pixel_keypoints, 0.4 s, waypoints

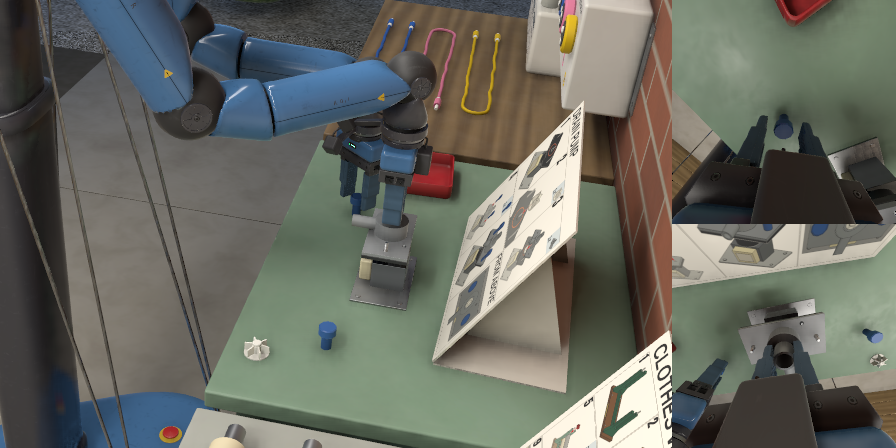R 89 -21 1440, -7 84 54, -20 51 -83, 27. L 39 -51 1653, -8 84 53, 63 45 -63, 46. Base. Camera 1717, 8 -84 -53

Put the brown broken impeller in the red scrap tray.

R566367496558466488556475504 L527367500533468500509444500 B500500500
